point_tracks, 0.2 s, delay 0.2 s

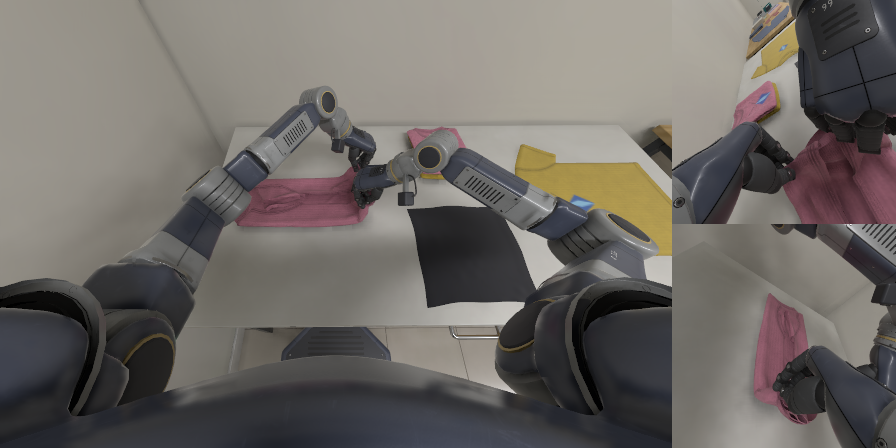R 81 -58 623, 0 50 87, -94 -29 17, 0, tips 15 53 119, 23 50 124, 2 55 126, -12 47 122, -28 49 109. L 74 -174 692, 0 50 87, -99 15 -9, 1, tips 15 -36 125, 22 -53 126, 1 -51 126, -13 -48 121, -28 -49 109. Base. Head 0 60. Camera 1408, 0 -50 -87
0: (369.6, 172.3, 0.519)
1: (367.5, 203.2, 0.622)
2: (360.6, 201.3, 0.625)
3: (0.015, 0.053, 0.119)
4: (0.023, 0.050, 0.124)
5: (0.002, 0.055, 0.126)
6: (-0.012, 0.047, 0.122)
7: (-0.028, 0.049, 0.109)
10: (363.3, 133.8, 0.588)
11: (355.7, 167.0, 0.691)
12: (362.2, 166.1, 0.693)
13: (0.015, -0.036, 0.125)
14: (0.022, -0.053, 0.126)
15: (0.001, -0.051, 0.126)
16: (-0.013, -0.048, 0.121)
17: (-0.028, -0.049, 0.109)
base: (0.000, 0.000, 0.000)
head: (-0.002, 1.048)

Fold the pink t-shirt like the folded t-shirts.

0: (362.8, 168.8, 0.508)
1: (361.7, 200.9, 0.610)
2: (354.7, 198.9, 0.613)
3: (0.019, 0.071, 0.108)
4: (0.020, 0.035, 0.117)
5: (0.004, 0.044, 0.120)
7: (-0.028, 0.050, 0.109)
10: (356.6, 129.3, 0.577)
11: (350.5, 163.8, 0.680)
12: (356.9, 162.9, 0.681)
13: (0.019, -0.076, 0.105)
14: (0.018, -0.029, 0.116)
15: (0.005, -0.040, 0.120)
head: (0.000, 1.046)
